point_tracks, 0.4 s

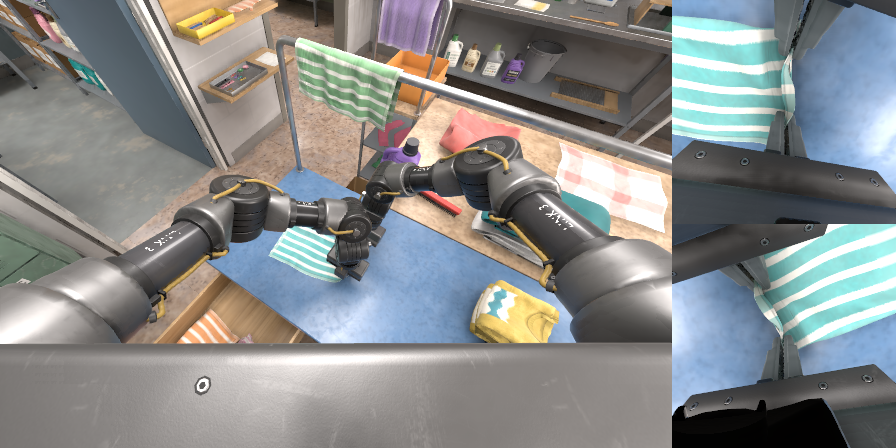R 65 83 830, -23 70 67, -83 -51 24, 3. L 28 151 789, -4 47 88, 84 49 -22, 3. Base. Head 0 58. Camera 1623, 0 -53 -85
0: (366.7, 222.5, 0.749)
1: (358.0, 250.1, 0.827)
2: (352.0, 246.4, 0.833)
10: (347.2, 258.2, 0.684)
11: (347.1, 273.5, 0.787)
12: (340.9, 269.6, 0.792)
base: (0.000, 0.000, 0.000)
head: (-0.001, 1.013)

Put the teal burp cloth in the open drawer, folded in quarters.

0: (365.3, 221.1, 0.745)
1: (357.7, 249.3, 0.823)
2: (352.3, 246.2, 0.828)
10: (345.5, 256.9, 0.679)
11: (346.6, 272.7, 0.782)
12: (340.1, 268.9, 0.787)
head: (0.000, 1.013)
